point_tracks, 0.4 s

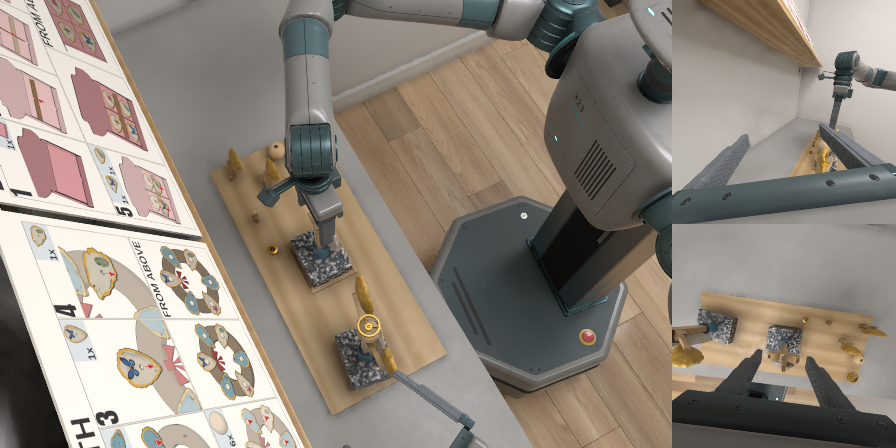R -38 -8 1286, 0 40 92, -45 -82 36, 79. L 62 296 1086, -79 -53 31, 58 -81 8, 128. Base. Camera 1404, -1 -39 -92
0: (312.6, 189.4, 1.176)
1: (326.5, 240.7, 1.268)
2: (302.6, 196.7, 1.304)
10: (439.1, 462.9, 1.048)
11: (401.9, 374.1, 1.092)
12: (347.1, 453.5, 1.080)
base: (0.000, 0.000, 0.000)

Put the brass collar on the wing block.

0: (276.7, 210.7, 1.219)
1: (287.9, 254.7, 1.315)
2: (276.0, 218.5, 1.344)
10: (438.6, 462.9, 1.049)
11: (401.4, 374.1, 1.092)
12: (346.7, 453.5, 1.080)
